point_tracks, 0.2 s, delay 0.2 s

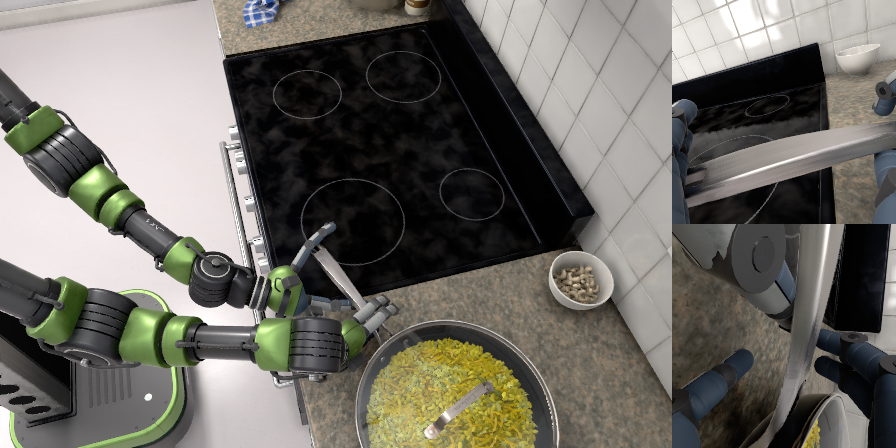R 79 172 1005, 61 -24 76, 39 -74 -55, 46, tips 0 -32 145, 12 31 147, -12 31 147. L 14 77 1017, 89 -37 28, 42 90 -14, 126, tips 0 78 144, 12 -73 147, -12 -79 145. Camera 1901, 1 -55 -84
0: (338.9, 346.0, 0.915)
1: (371.3, 330.4, 1.024)
2: (387.1, 306.5, 0.987)
3: (0.000, -0.032, 0.145)
4: (0.012, 0.031, 0.147)
5: (-0.012, 0.031, 0.147)
10: (282.5, 292.0, 0.983)
11: (359.8, 302.3, 1.007)
12: (326.0, 229.3, 1.028)
13: (0.000, 0.078, 0.144)
14: (0.012, -0.073, 0.147)
15: (-0.012, -0.079, 0.145)

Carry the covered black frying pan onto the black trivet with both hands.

0: (333.1, 349.4, 0.900)
1: (366.5, 333.2, 1.009)
2: (382.5, 309.0, 0.972)
3: (0.000, -0.033, 0.146)
5: (-0.012, 0.032, 0.147)
10: (272.5, 294.8, 0.982)
11: (349.5, 305.3, 1.011)
12: (317.4, 231.2, 1.020)
13: (0.000, 0.076, 0.145)
14: (0.012, -0.074, 0.147)
15: (-0.012, -0.074, 0.147)
